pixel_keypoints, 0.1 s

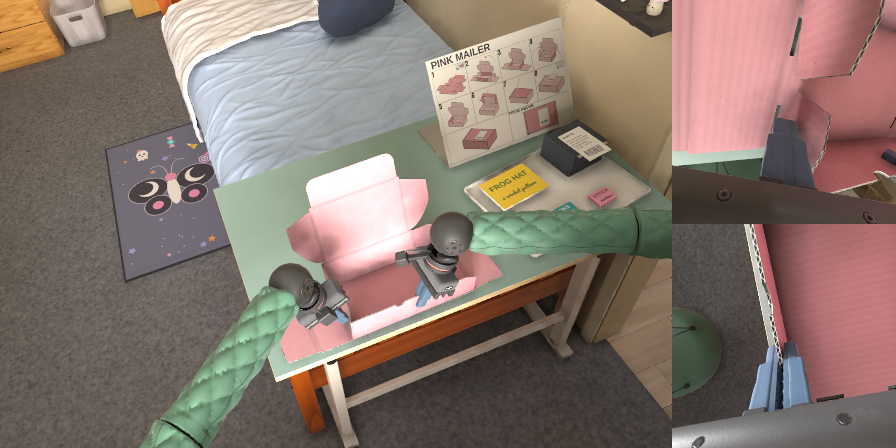R 188 169 1258, -21 72 66, -38 -68 63, 3. L 14 209 1264, 49 43 76, 78 -60 -17, 0. Base. Camera 1129, -10 -65 -75

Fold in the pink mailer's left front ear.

R600557501584616502581609498 L487605503518629501511637501 B500500500
